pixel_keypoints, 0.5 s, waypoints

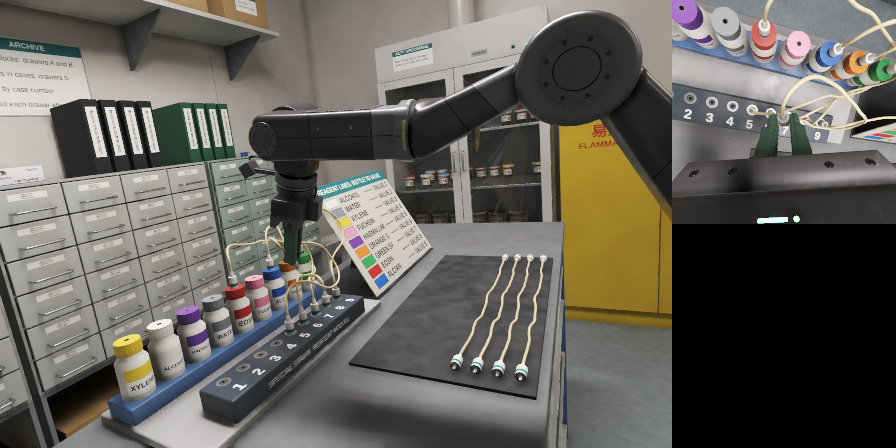R -78 53 714, -9 90 42, 22 -39 89, 14. Base. Camera 356, -13 -97 -19

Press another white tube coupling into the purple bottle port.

R401475405379567430388561413 B500500500
